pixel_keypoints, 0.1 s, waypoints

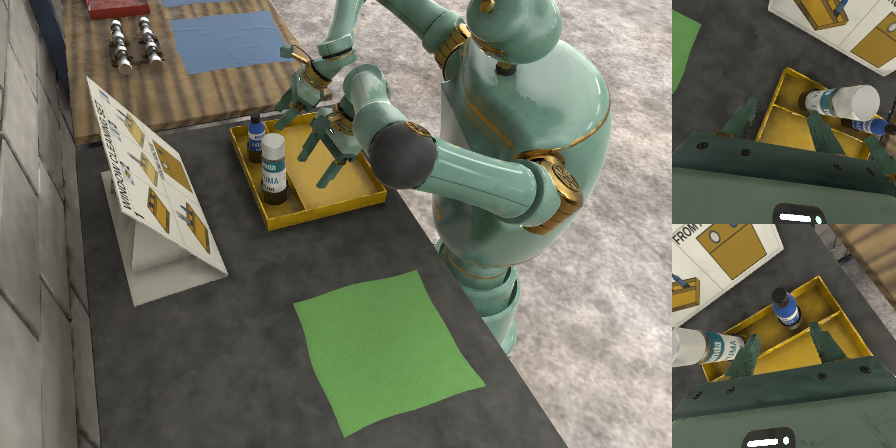R -134 -262 1190, -66 56 50, -8 -72 69, 69. L -48 -115 1039, -51 66 55, -52 -75 41, 70. Base. Camera 1686, 7 -66 -75

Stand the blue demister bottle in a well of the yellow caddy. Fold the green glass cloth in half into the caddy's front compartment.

R479287491448353499452327497 L507359493469408491493447498 B500500500
